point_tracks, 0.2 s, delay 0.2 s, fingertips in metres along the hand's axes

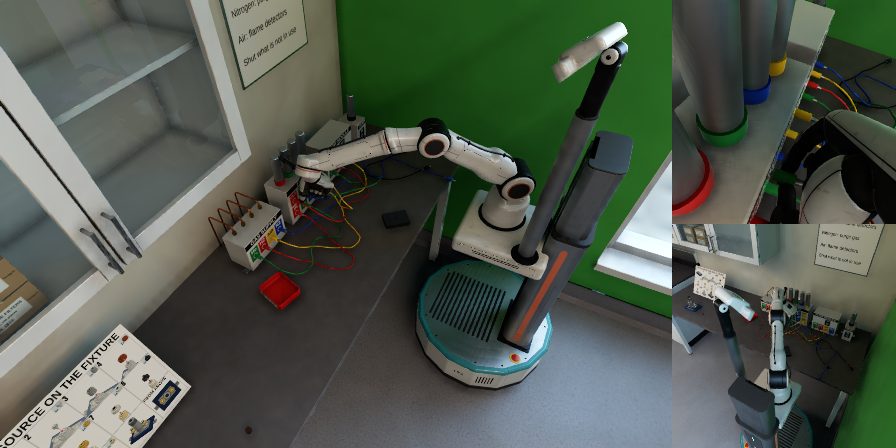R -124 -103 1622, -33 65 68, 52 -48 71, 0, tips 24 60 150, 29 81 160, 9 63 93, -15 60 81, -31 58 74. Base. Camera 2049, -7 -67 -73
0: (313.3, 176.1, 1.540)
1: (303.2, 198.8, 1.615)
2: (306.0, 196.7, 1.629)
3 thumb: (0.024, 0.060, 0.150)
4 index: (0.029, 0.081, 0.160)
5 middle: (0.009, 0.063, 0.093)
6 ring: (-0.015, 0.060, 0.081)
7 little: (-0.031, 0.058, 0.074)
base: (0.000, 0.000, 0.000)

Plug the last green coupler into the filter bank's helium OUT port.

0: (315.5, 176.1, 1.531)
1: (305.6, 198.7, 1.608)
2: (310.1, 194.7, 1.630)
3 thumb: (0.025, 0.041, 0.156)
4 index: (0.024, 0.088, 0.156)
5 middle: (0.009, 0.063, 0.107)
6 ring: (-0.014, 0.057, 0.095)
7 little: (-0.031, 0.056, 0.082)
